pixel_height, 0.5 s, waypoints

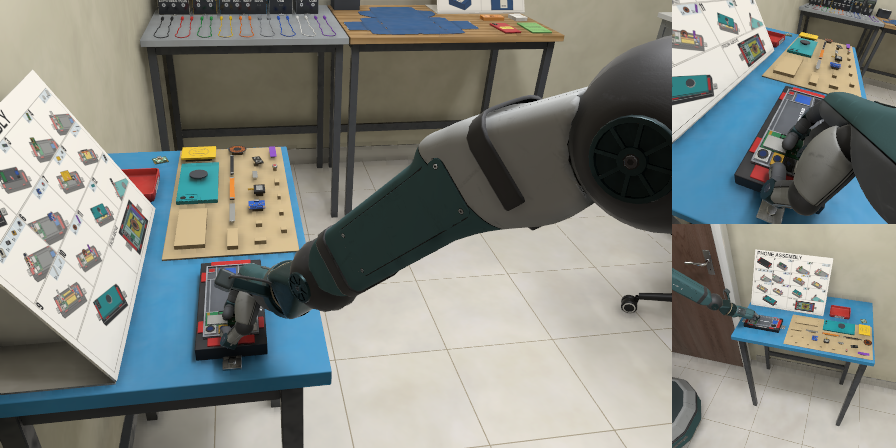R -133 517 568, -53 85 -6, -11 0 99, 10, tips 17 28 107, 18 64 108, 7 43 68. Base. Camera 542, 1 53 85, 100 -3 0

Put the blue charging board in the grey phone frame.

R233414038517451469511t499492499i499509499m500500505 B500500500
